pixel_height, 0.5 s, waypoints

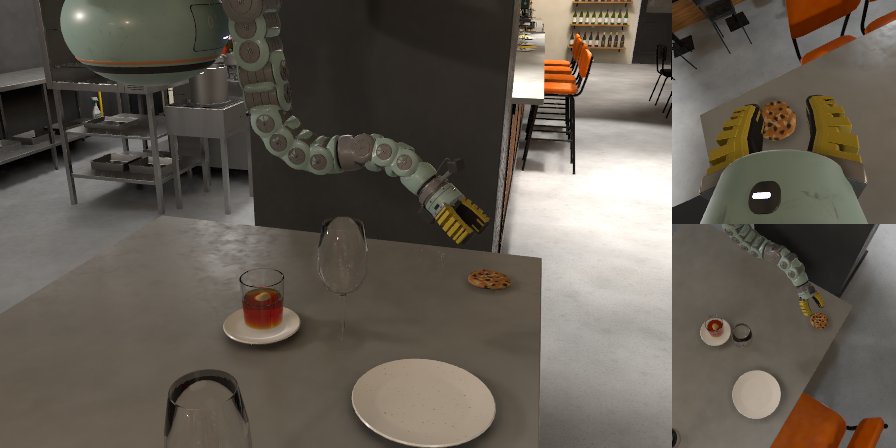R 266 450 1150, 65 56 -51, -61 0 -79, 47. Camera 565, 0 35 93, 100 0 0

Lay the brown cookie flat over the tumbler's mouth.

R518235105501478500499
